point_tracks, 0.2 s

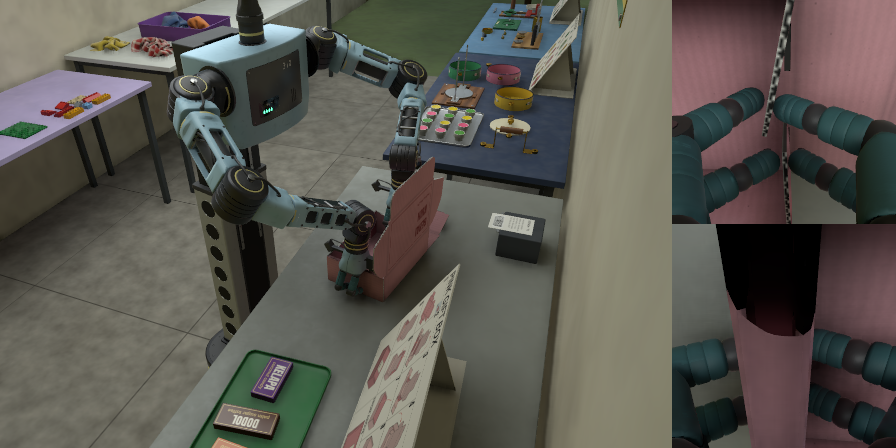R 49 174 1371, -1 86 51, 56 -42 72, 7, tips 19 -6 108, 19 17 107, -19 17 107, -19 -6 107. L 181 11 1509, 3 83 56, 57 -47 67, 5, tips 18 1 121, 19 -20 130, -19 -10 116, -19 11 117. Base. Camera 919, -3 -82 -57
0: (355.3, 252.0, 1.310)
1: (351.3, 293.9, 1.361)
2: (356.9, 288.6, 1.380)
3: (0.019, -0.006, 0.108)
4: (0.019, 0.017, 0.107)
5: (-0.019, 0.017, 0.107)
6: (-0.019, -0.006, 0.107)
10: (401.0, 190.1, 1.442)
11: (401.4, 224.8, 1.517)
12: (397.1, 229.1, 1.501)
13: (0.018, 0.001, 0.121)
14: (0.019, -0.020, 0.130)
15: (-0.019, -0.010, 0.116)
16: (-0.019, 0.011, 0.117)
base: (0.000, 0.000, 0.000)

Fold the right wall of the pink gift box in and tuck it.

0: (355.1, 256.0, 1.317)
1: (350.9, 297.5, 1.368)
2: (356.2, 292.5, 1.387)
3: (0.019, -0.005, 0.108)
5: (-0.019, 0.016, 0.107)
6: (-0.019, -0.004, 0.106)
10: (409.3, 172.0, 1.449)
11: (411.4, 205.8, 1.539)
12: (397.8, 216.9, 1.477)
13: (0.018, 0.030, 0.118)
14: (0.019, -0.054, 0.134)
15: (-0.019, -0.030, 0.113)
16: (-0.019, 0.031, 0.113)
